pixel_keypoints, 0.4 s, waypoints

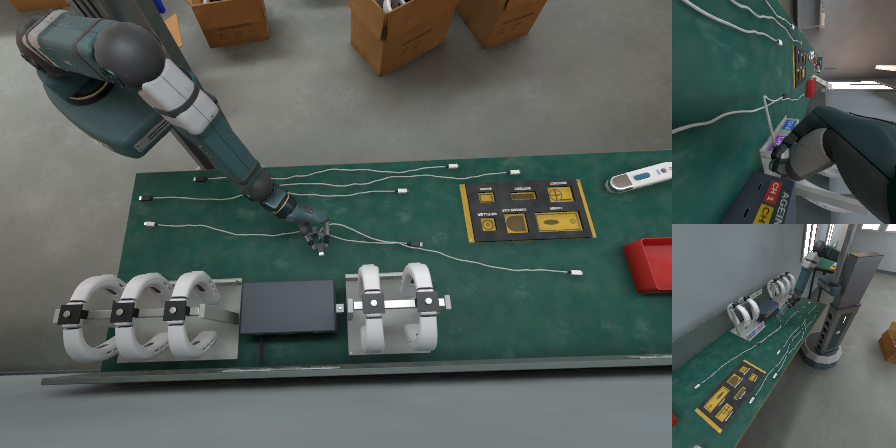R -45 56 943, 18 87 46, 98 -20 1, 5, tips 14 34 125, 15 62 126, 6 45 63. Base. Camera 989, -3 -33 -94

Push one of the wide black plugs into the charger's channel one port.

R477498521482554522488553521t502513496i502488496m500500500 B500500500
